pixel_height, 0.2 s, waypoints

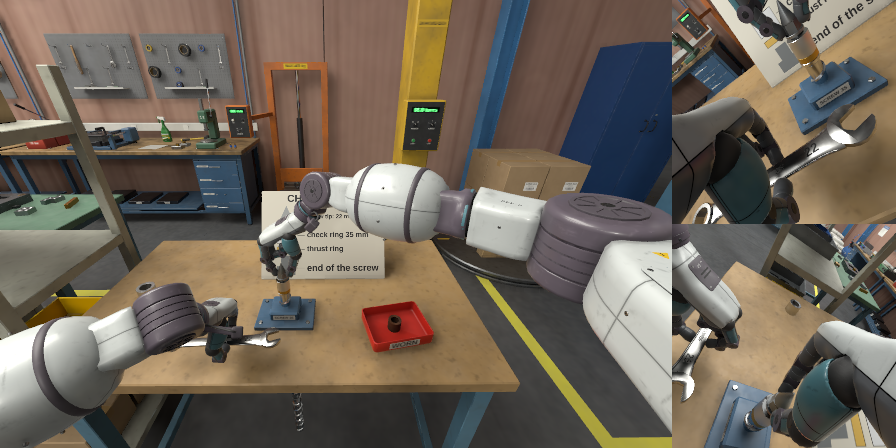R -142 432 560, 1 100 0, -98 1 21, 7, tips 21 39 153, 24 77 154, 9 55 79. L -256 541 419, -5 100 2, 6 2 -100, 7, tips 25 -39 133, 26 -77 135, 9 -55 79. Base. Camera 592, 0 47 88, 100 0 0

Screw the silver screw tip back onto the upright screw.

R280269161500533502493t504520493i503482494m500499501 L226344052500500500493t501491496i502510496m500500500 B500500500
